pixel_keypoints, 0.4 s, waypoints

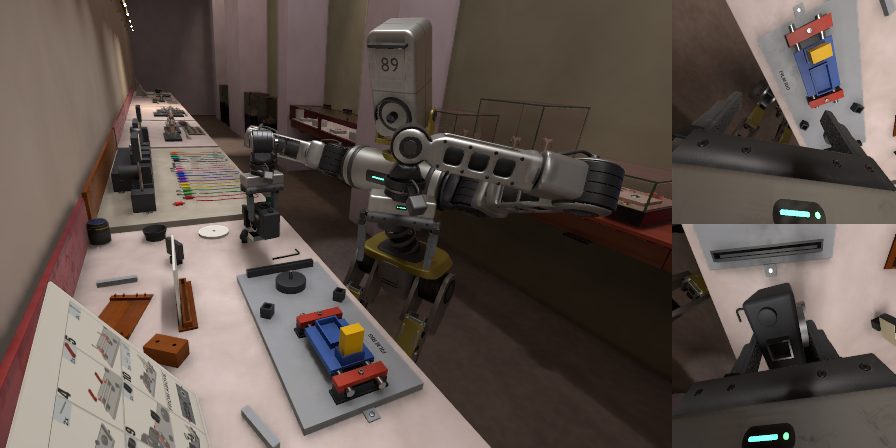R -211 -28 1034, -6 92 38, -82 17 -54, 58. L 106 62 659, -7 92 38, -98 -13 14, 110. Base. Camera 1354, 7 -92 -38

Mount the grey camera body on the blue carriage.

R426423501438480498416485504 L564457500520541500591557500 B500500512
